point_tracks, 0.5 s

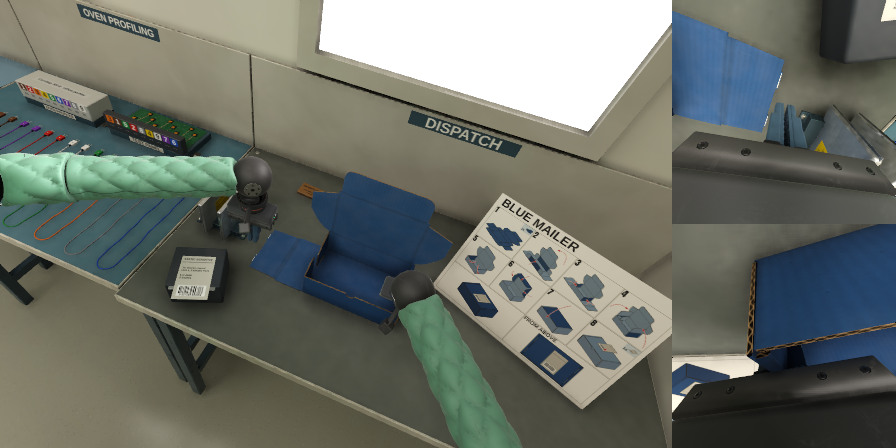R 166 185 918, 7 24 97, -92 -36 16, 9. L -215 32 943, -16 65 75, -95 -30 6, 4. Base. Camera 808, 13 -66 -74
0: (406.1, 293.6, 0.802)
1: (405.9, 298.2, 0.916)
2: (395.0, 293.7, 0.920)
10: (251.8, 203.6, 0.854)
11: (248.3, 233.8, 0.944)
12: (256.7, 236.6, 0.943)
base: (0.000, 0.000, 0.000)

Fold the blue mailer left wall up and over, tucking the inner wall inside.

0: (406.2, 293.9, 0.802)
1: (405.7, 298.3, 0.916)
2: (395.6, 294.1, 0.921)
10: (250.3, 217.1, 0.891)
11: (246.2, 244.6, 0.982)
12: (255.5, 247.6, 0.980)
